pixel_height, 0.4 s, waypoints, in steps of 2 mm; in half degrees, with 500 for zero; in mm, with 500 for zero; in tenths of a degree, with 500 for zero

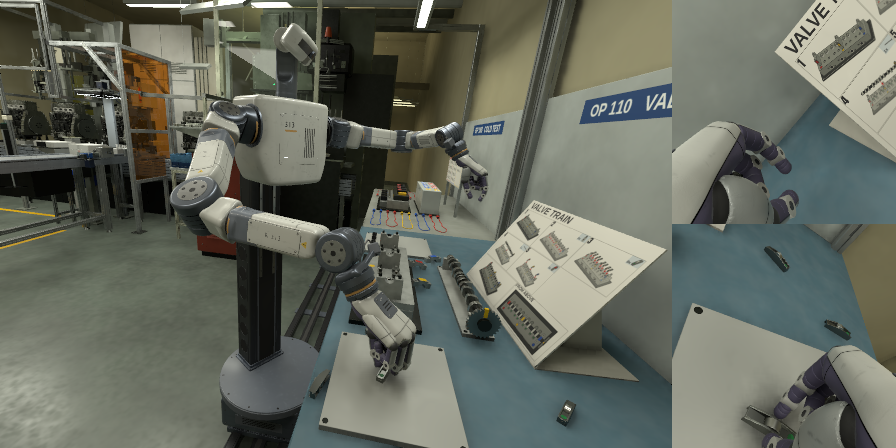R 117 380 447, 0 100 1, 85 1 -53, 6, tips 15 31 124, 16 61 126, 6 44 74, -10 40 66, -21 39 60. L 475 167 1033, 0 100 0, -89 0 46, 0, tips 16 -48 121, 21 -80 125, 6 -43 74, -10 -40 66, -22 -39 59. Base. Camera 1270, 2 28 96, 100 -7 0

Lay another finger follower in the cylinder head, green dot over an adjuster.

R386364444500500500494t500505499i501491499m500500500r500500500l500500500 L469195551t500500500i500500500m500500500r500500500l500500500 B500500500
